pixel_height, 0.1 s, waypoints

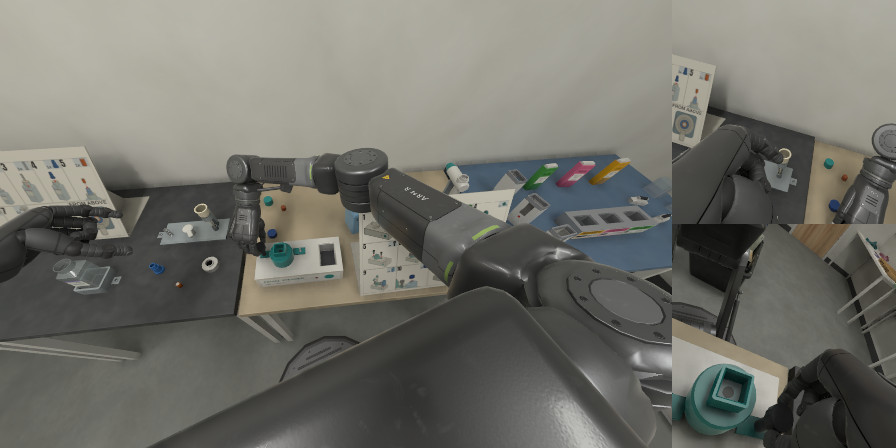R -217 565 323, 0 100 0, -15 0 -99, 14, tips 15 26 125, 15 67 125, 7 44 74, -10 41 66, -22 39 59. L -377 323 214, 57 70 43, 61 0 -79, 54, tips 16 0 125, 15 -93 126, 6 -44 74, -10 -40 66, -22 -39 59. Base. Head -23 54. Camera 692, 0 81 58, 100 0 0

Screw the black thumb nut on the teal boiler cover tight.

R259245128500525500499t500499500i500496500m500500500r500500499l500500499 L116230369500500500501t500500500i500500500m500500500r500500499l500500500 B500500500 E500496
